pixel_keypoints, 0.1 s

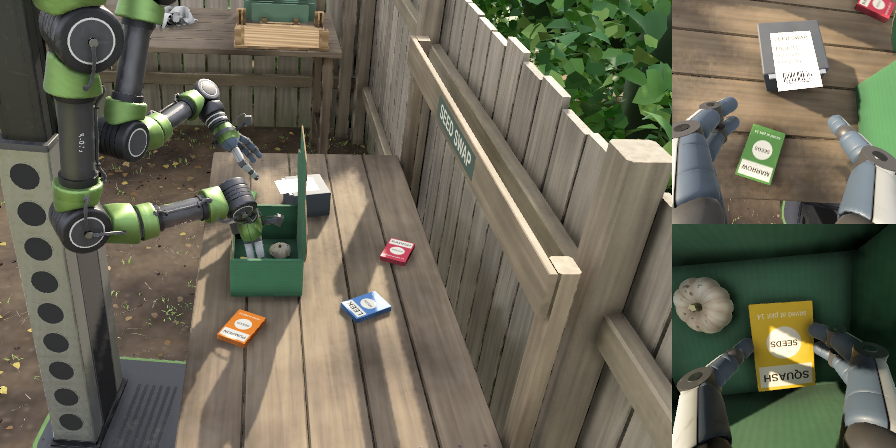R -185 99 1766, 20 85 49, 9 48 -87, 62, tips 0 -41 145, 12 35 146, -12 40 147. L -230 -166 1998, 59 66 47, 9 53 -85, 100, tips 0 59 145, 12 -58 147, -12 -58 147. Base. Camera 1048, 6 -85 -52

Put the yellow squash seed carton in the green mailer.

R413501502425550500425573504t500499500i500501500m500501500 L387365498415427496415396499t500500500i500500500m500500500 B500500500
